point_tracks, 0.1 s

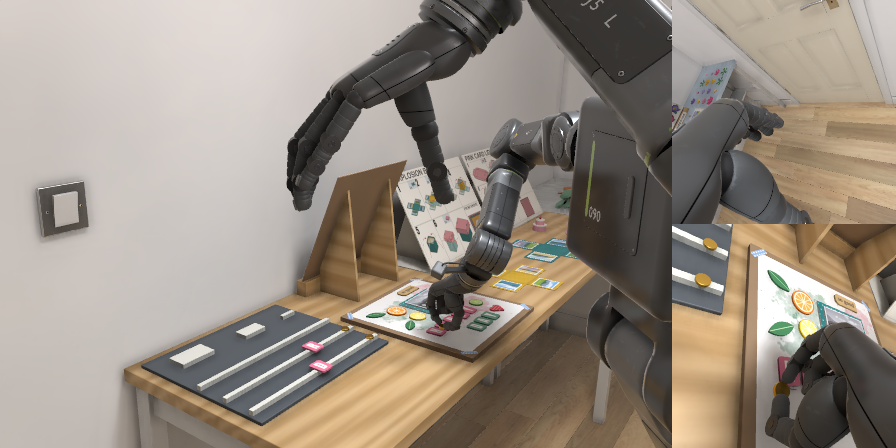R 226 218 1326, 0 96 26, -46 -23 85, 5, tips 18 32 107, 18 60 108, 7 45 63, -10 43 56, -22 41 51. L 32 -28 528, 0 96 27, 100 -1 4, 96, tips 15 12 123, 21 -106 124, 4 -106 125, -13 -107 122, -28 -104 102. Base. Camera 609, 0 -96 -27
0: (445.3, 273.0, 1.294)
1: (446.3, 329.2, 1.315)
2: (438.9, 324.6, 1.336)
3: (0.018, 0.032, 0.107)
4: (0.018, 0.060, 0.108)
5: (0.007, 0.045, 0.063)
6: (-0.010, 0.043, 0.056)
7: (-0.022, 0.041, 0.051)
10: (375.9, 40.5, 0.496)
11: (441.6, 189.2, 0.530)
12: (303.6, 190.2, 0.525)
13: (0.015, 0.012, 0.123)
14: (0.021, -0.106, 0.124)
15: (0.004, -0.106, 0.125)
16: (-0.013, -0.107, 0.122)
17: (-0.028, -0.104, 0.102)
base: (0.000, 0.000, 0.000)

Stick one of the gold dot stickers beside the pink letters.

0: (459.6, 276.5, 1.308)
1: (459.9, 331.5, 1.331)
2: (453.9, 328.0, 1.348)
3: (0.017, 0.036, 0.104)
4: (0.019, 0.053, 0.105)
10: (375.8, 40.4, 0.496)
11: (441.8, 189.1, 0.530)
12: (303.7, 190.2, 0.525)
